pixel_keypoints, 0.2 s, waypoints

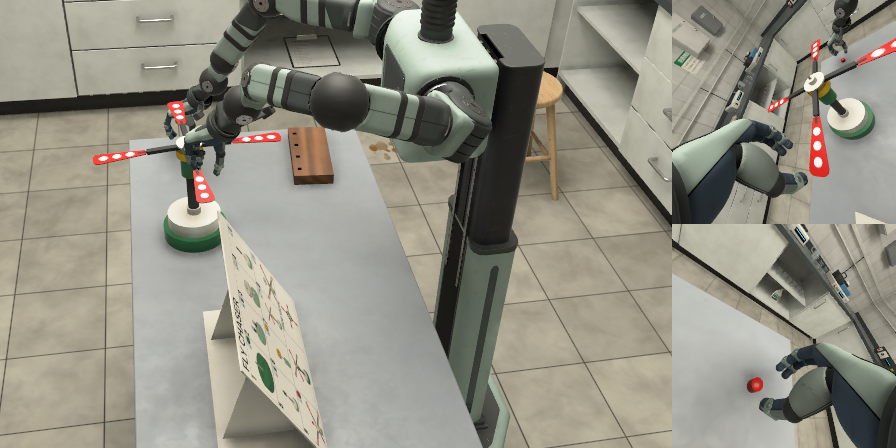R -401 -228 2288, -3 79 61, -94 -24 26, 38, tips 12 14 104, 20 65 105, 6 64 105, -8 33 55. L -253 -113 1722, -6 80 60, 85 35 -39, 34, tips 12 -16 105, 20 -62 106, 5 -63 105, -8 -33 56. Base. Camera 1292, 4 -79 -61

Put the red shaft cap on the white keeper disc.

R342307500357372499335364500t500499500i500500500m500500499r500500500 L375356474390443475364430475t500501500i500500500m500500500r500500500 B500500500
